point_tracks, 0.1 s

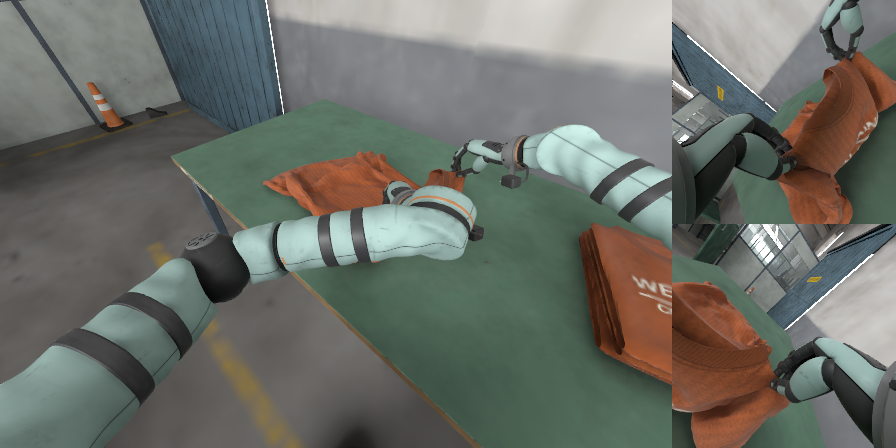R 289 -123 600, -17 43 89, -47 -83 31, 0, tips 15 35 103, 19 47 105, 4 47 104. L 112 -21 504, -3 39 92, 14 91 -39, 1, tips 13 -34 103, 17 -48 105, 3 -49 105. Base. Head 4 32. Camera 485, -1 -70 -71
0: (495.3, 132.9, 0.494)
1: (460.7, 174.0, 0.597)
2: (455.4, 167.5, 0.603)
3: (0.015, 0.035, 0.103)
4: (0.019, 0.047, 0.105)
5: (0.004, 0.047, 0.104)
10: (410.1, 178.9, 0.394)
11: (393.0, 217.4, 0.500)
12: (390.6, 207.7, 0.509)
13: (0.013, -0.034, 0.103)
14: (0.017, -0.048, 0.105)
15: (0.003, -0.049, 0.105)
base: (0.000, 0.000, 0.000)
head: (0.072, 0.557)

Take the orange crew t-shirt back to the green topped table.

0: (501.2, 133.4, 0.487)
1: (464.7, 174.5, 0.591)
2: (459.5, 167.9, 0.597)
3: (0.015, 0.046, 0.098)
4: (0.017, 0.038, 0.101)
5: (0.004, 0.044, 0.103)
10: (416.1, 180.1, 0.388)
11: (396.9, 218.2, 0.494)
12: (394.6, 209.0, 0.502)
13: (0.015, -0.046, 0.098)
14: (0.017, -0.038, 0.101)
15: (0.004, -0.045, 0.103)
base: (-0.030, -0.034, 0.000)
head: (0.073, 0.559)
